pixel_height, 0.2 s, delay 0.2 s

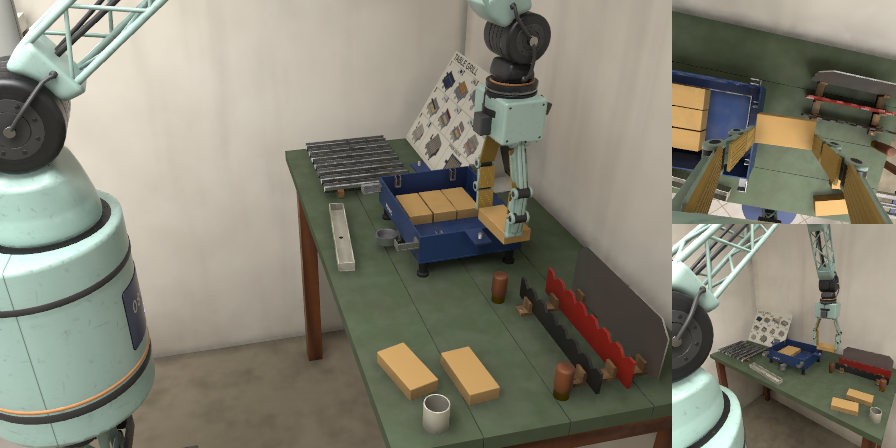R 296 620 1136, 0 100 -2, 26 -2 -97, 109. Base. Camera 795, -1 49 87, 100 3 0

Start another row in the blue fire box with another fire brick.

R483188177503502500491 B500500500
